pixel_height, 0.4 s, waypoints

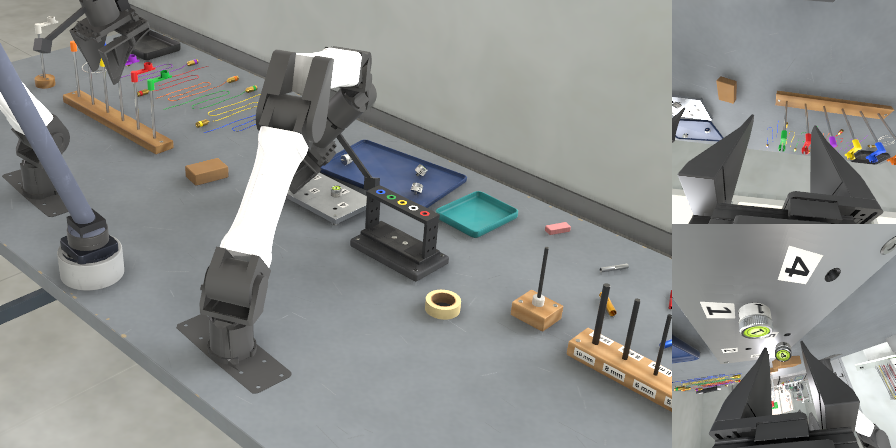R -43 854 1586, -64 76 14, -29 -7 -95, 42. L -407 696 1705, 25 95 20, -64 1 77, 75. Camera 885, 1 51 86, 100 -3 0

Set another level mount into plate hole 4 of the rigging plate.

R299182030500501500478 L103071189500500500500
